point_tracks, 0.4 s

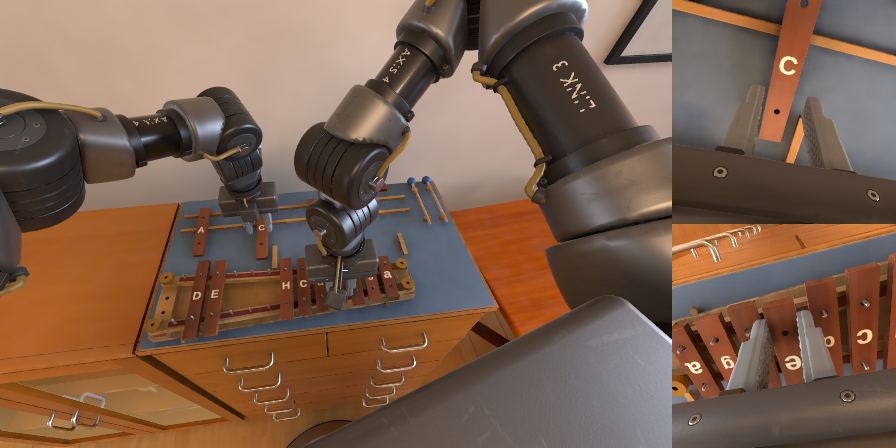R 8 122 543, 0 65 76, -99 10 -9, 23. L -176 6 672, -1 59 81, 99 -10 9, 33. Base. Camera 1522, 0 -65 -76
0: (340.2, 251.3, 0.451)
1: (350.5, 287.2, 0.544)
2: (327.7, 289.9, 0.541)
10: (245.9, 190.3, 0.575)
11: (269.9, 224.6, 0.674)
12: (246.6, 227.0, 0.670)
base: (0.000, 0.000, 0.000)

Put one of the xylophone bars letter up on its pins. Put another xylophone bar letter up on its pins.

0: (339.2, 257.6, 0.461)
1: (344.1, 291.9, 0.554)
2: (333.6, 293.3, 0.552)
10: (248.4, 200.5, 0.595)
11: (271.4, 232.4, 0.694)
12: (248.7, 234.8, 0.689)
